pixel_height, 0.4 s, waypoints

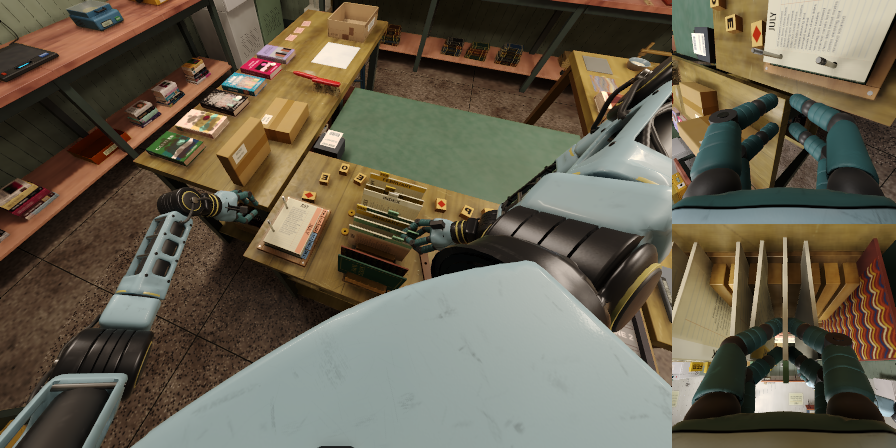R 220 607 303, -65 71 26, -36 1 -93, 0, tips 19 -6 130, 19 8 131, -19 8 131, -19 -6 131. L -275 590 401, 33 80 51, -14 57 -81, 11, tips 19 13 131, 19 -14 131, -19 -14 131, -19 14 131. Base. Head -30 60. Camera 738, 0 87 50, 100 0 0

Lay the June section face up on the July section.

R417236152500500500501t500528480i500459466m500461467r500540466 L249206148500500500501t500500500i500500500m500500500r500500500 B500500500
